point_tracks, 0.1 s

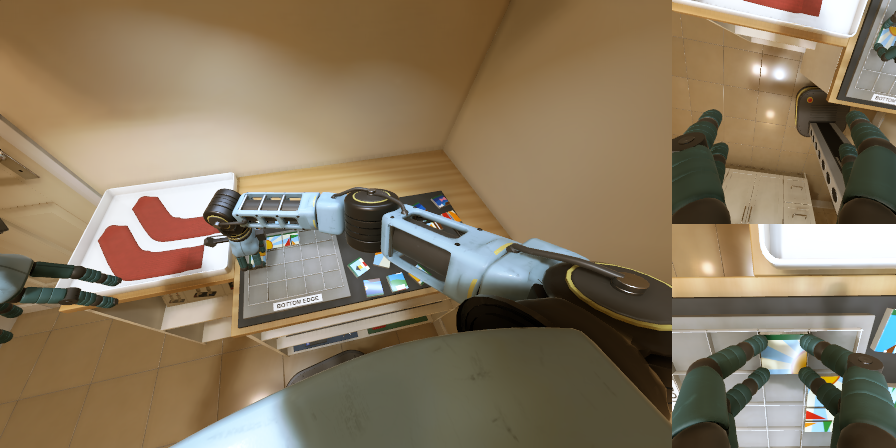R -233 97 652, 0 58 82, -20 -80 56, 29, tips 19 -23 130, 19 22 130, -19 23 130, -19 -22 130. L -420 125 340, 0 58 82, 93 -30 21, 112, tips 19 66 131, 19 -66 131, -19 -66 131, -19 66 131. Base. Camera 633, 0 -58 -82
0: (241.0, 234.3, 0.554)
1: (255.0, 263.9, 0.638)
2: (255.0, 249.1, 0.666)
3: (0.019, -0.023, 0.130)
4: (0.019, 0.022, 0.130)
5: (-0.019, 0.023, 0.130)
6: (-0.019, -0.022, 0.130)
10: (-54.2, 274.8, 0.242)
11: (107.6, 289.9, 0.354)
12: (3.7, 322.8, 0.325)
13: (0.019, 0.066, 0.131)
14: (0.019, -0.066, 0.131)
15: (-0.019, -0.066, 0.131)
16: (-0.019, 0.066, 0.131)
base: (0.000, 0.000, 0.000)

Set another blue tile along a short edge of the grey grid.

0: (240.4, 231.6, 0.545)
1: (255.0, 264.5, 0.624)
2: (254.8, 244.8, 0.661)
3: (0.019, -0.034, 0.131)
4: (0.019, 0.032, 0.131)
5: (-0.019, 0.033, 0.131)
6: (-0.019, -0.032, 0.131)
10: (-53.9, 274.4, 0.242)
11: (107.8, 289.7, 0.354)
12: (3.9, 322.6, 0.326)
